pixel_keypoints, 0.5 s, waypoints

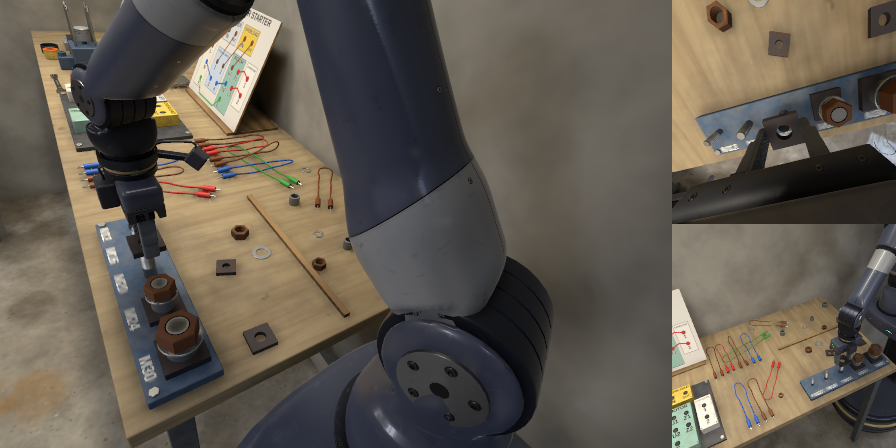R -290 23 558, -15 79 60, 58 56 -59, 45. Base. Camera 483, 15 -79 -59

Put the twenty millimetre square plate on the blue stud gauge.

R295426509305511503315543513 B500500500
